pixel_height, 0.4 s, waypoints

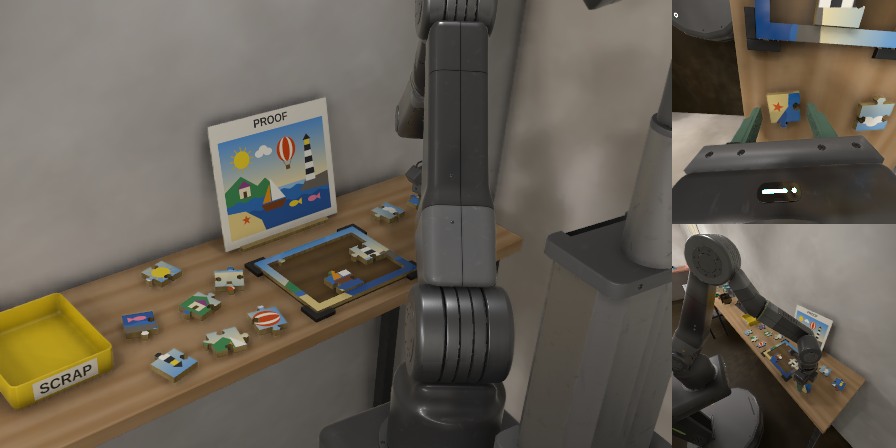R 230 788 1375, 0 100 0, -74 0 67, 64. Base. Camera 822, 2 49 87, 100 -5 0

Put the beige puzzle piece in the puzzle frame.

R437238021 B500500500
